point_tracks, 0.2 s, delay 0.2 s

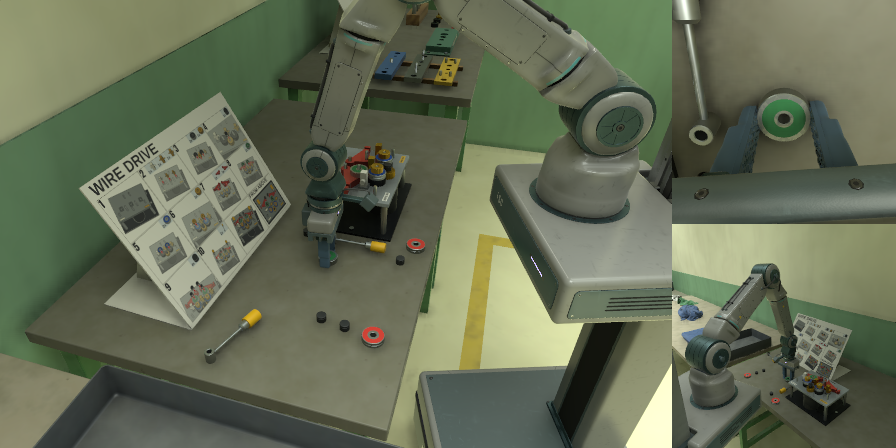R -18 62 1049, 2 81 58, -20 57 -79, 38. Base. Camera 677, -1 -81 -58
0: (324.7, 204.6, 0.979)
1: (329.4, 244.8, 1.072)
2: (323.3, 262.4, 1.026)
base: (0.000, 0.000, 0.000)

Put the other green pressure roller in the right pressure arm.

0: (324.8, 184.8, 0.959)
1: (327.6, 233.0, 1.037)
2: (325.5, 239.0, 1.021)
